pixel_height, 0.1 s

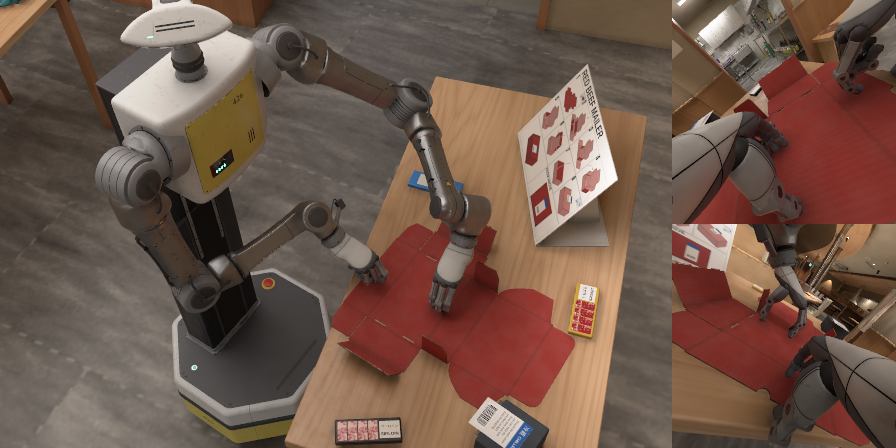R 2 1580 1085, 19 98 -1, 78 -16 -61, 28, tips 15 20 122, 17 81 124, 7 47 80, -11 44 72. L 187 1574 1026, 1 100 -2, 46 1 89, 76, tips 11 -5 134, 25 -97 135, 6 -98 135, -11 -97 131. Base. Camera 1592, -4 78 62, 100 5 0

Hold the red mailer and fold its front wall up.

R371272014500499500499t500501500m500500500r500500500 L442292004502501501504t500502500i500500500m502495502r500500500
